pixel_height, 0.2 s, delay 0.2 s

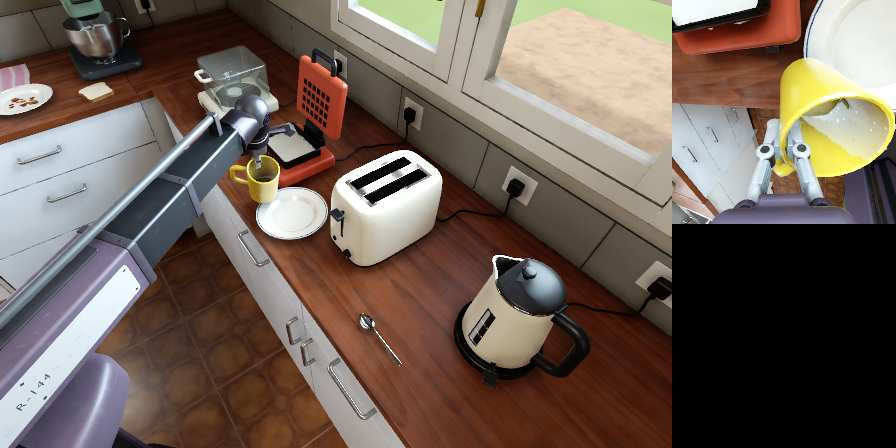R -217 662 806, -16 95 28, 47 32 -82, 4. Camera 815, -1 75 66, 100 1 0

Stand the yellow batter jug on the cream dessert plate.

R272169143475504486497
